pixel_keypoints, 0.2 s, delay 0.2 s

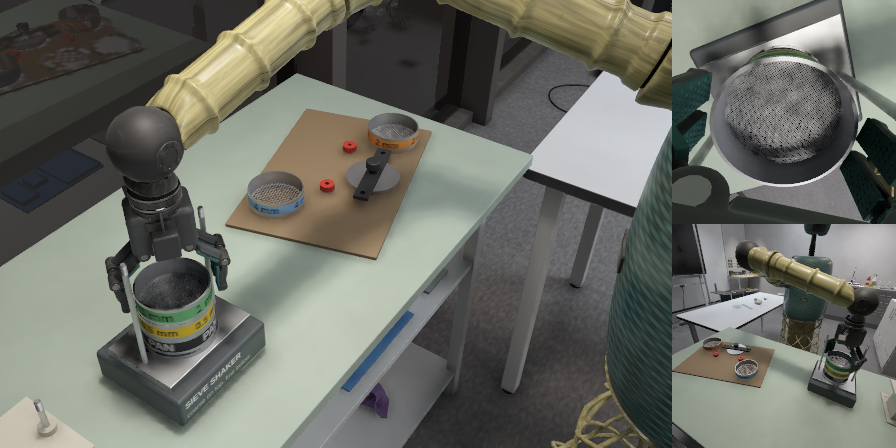R -217 87 1009, 0 77 64, 94 -21 25, 112. Base. Camera 860, 1 -77 -64

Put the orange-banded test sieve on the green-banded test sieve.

R315426453278556456381522457 B500500500
